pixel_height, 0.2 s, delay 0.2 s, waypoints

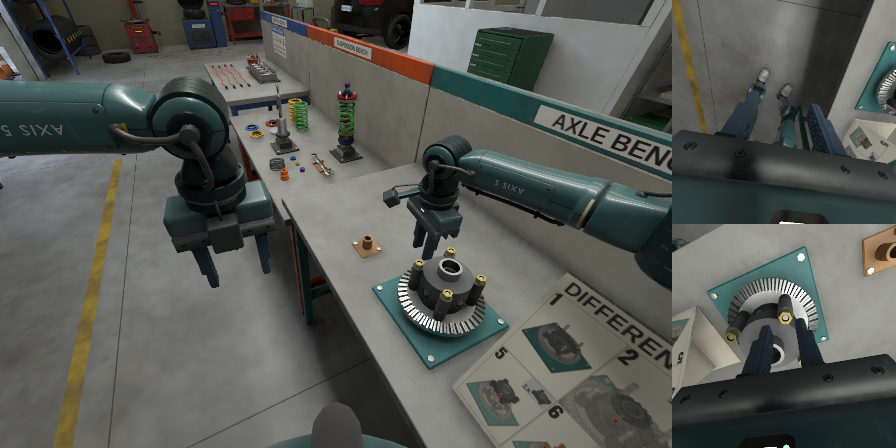R 182 436 444, 0 100 0, -29 0 96, 28. L -132 309 272, 0 100 0, 93 0 36, 58. Base. Camera 618, 0 64 77, 100 0 0

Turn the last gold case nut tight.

R427223297500500500534 L239269310501500499501 B501500500
